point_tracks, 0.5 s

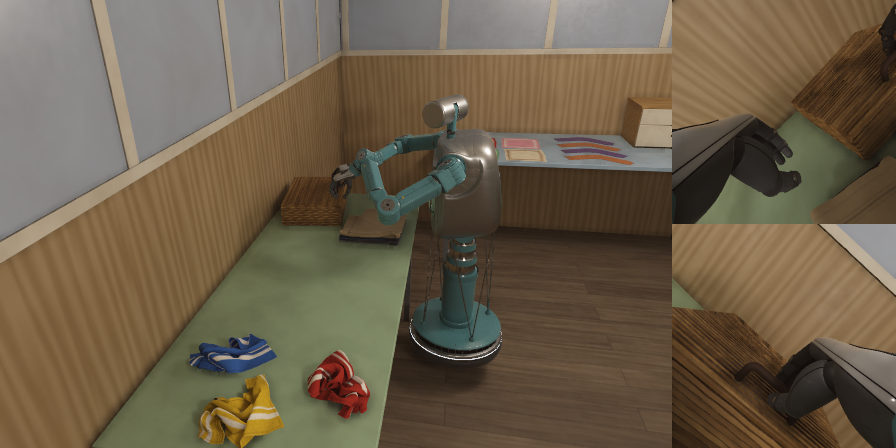R 11 -203 2522, -44 80 42, -90 -43 -12, 14, tips 16 32 124, 21 58 126, 5 63 125. L 22 -128 2220, -5 89 45, 97 14 -17, 22, tips 15 -29 124, 21 -65 125, 4 -65 125. Base. Camera 1040, -3 -90 -43
0: (347.6, 163.1, 2.472)
1: (340.1, 184.5, 2.524)
2: (334.2, 181.6, 2.520)
3: (0.016, 0.032, 0.124)
4: (0.021, 0.058, 0.126)
5: (0.005, 0.063, 0.125)
10: (341.5, 169.3, 2.166)
11: (344.4, 195.1, 2.216)
12: (335.3, 193.9, 2.223)
13: (0.015, -0.029, 0.124)
14: (0.021, -0.065, 0.125)
15: (0.004, -0.065, 0.125)
base: (0.000, 0.000, 0.000)

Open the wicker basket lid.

0: (347.6, 163.1, 2.472)
1: (339.4, 184.2, 2.524)
2: (334.8, 181.9, 2.521)
3: (0.015, 0.035, 0.125)
4: (0.021, 0.057, 0.125)
5: (0.005, 0.055, 0.125)
15: (0.005, -0.066, 0.125)
